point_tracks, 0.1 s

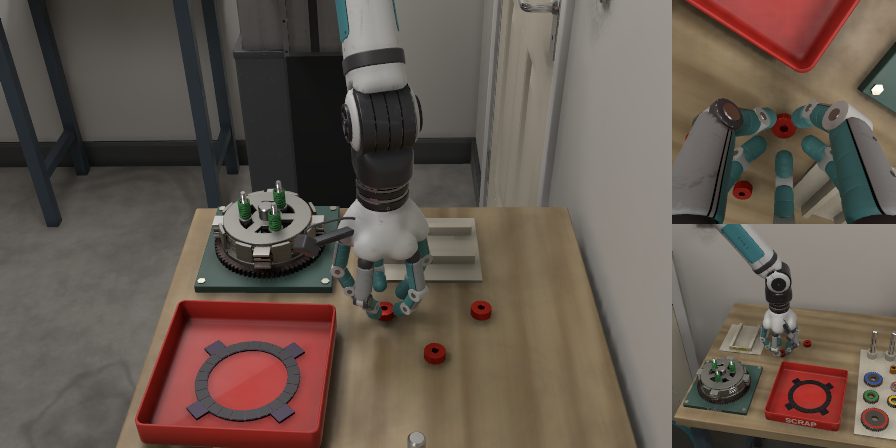R 60 89 1011, 4 80 60, 47 -55 70, 35, tips 0 -25 147, 24 -8 147, 15 21 147, -15 20 146, -24 -8 147. Base. Camera 1562, -5 -80 -59
0: (381.9, 217.0, 0.939)
1: (373.4, 308.3, 0.992)
2: (392.1, 281.5, 1.030)
3: (0.000, -0.025, 0.147)
4: (0.024, -0.008, 0.147)
5: (0.015, 0.021, 0.147)
6: (-0.015, 0.020, 0.146)
7: (-0.024, -0.008, 0.147)
base: (0.000, 0.000, 0.000)

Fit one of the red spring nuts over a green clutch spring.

0: (382.1, 229.0, 0.950)
1: (373.7, 318.8, 1.003)
2: (392.3, 291.9, 1.041)
3: (0.000, -0.024, 0.147)
5: (0.015, 0.020, 0.147)
6: (-0.014, 0.020, 0.147)
